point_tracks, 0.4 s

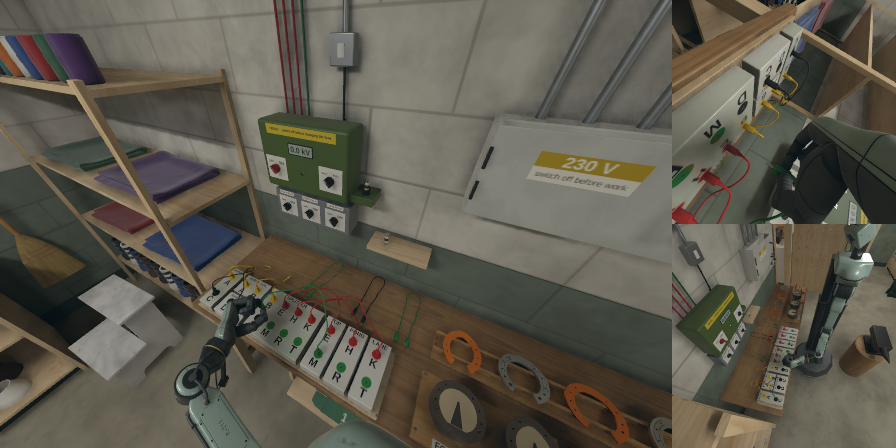R -233 270 741, 79 -26 56, -61 -50 62, 0, tips 22 43 127, 25 68 130, 8 54 75, -14 52 68. Base. Head -62 38. Camera 839, 0 -79 -62
0: (226.3, 323.1, 0.674)
1: (265.9, 306.8, 0.735)
2: (263.4, 302.4, 0.748)
3: (0.022, 0.043, 0.127)
4: (0.025, 0.068, 0.130)
5: (0.008, 0.054, 0.075)
6: (-0.014, 0.052, 0.068)
base: (0.000, 0.000, 0.000)
head: (-1.083, 0.664)

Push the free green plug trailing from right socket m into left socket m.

0: (227.1, 323.6, 0.678)
1: (266.5, 307.4, 0.739)
2: (264.0, 303.0, 0.751)
3: (0.026, 0.067, 0.113)
4: (0.030, 0.043, 0.112)
5: (0.008, 0.053, 0.076)
